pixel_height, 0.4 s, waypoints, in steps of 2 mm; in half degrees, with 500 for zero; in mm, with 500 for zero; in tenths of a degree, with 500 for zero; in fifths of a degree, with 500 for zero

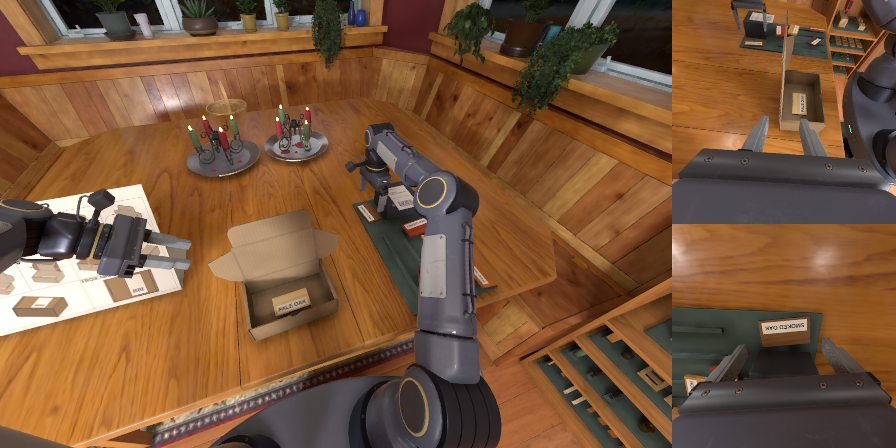R 122 560 662, 0 100 0, -43 0 90, 108. L -314 416 314, 72 64 27, 36 0 -93, 44. Base. Head -17 46. Camera 1420, 0 72 69, 100 0 0

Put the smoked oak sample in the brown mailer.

R368210399 L183253502 B500500500 E501500
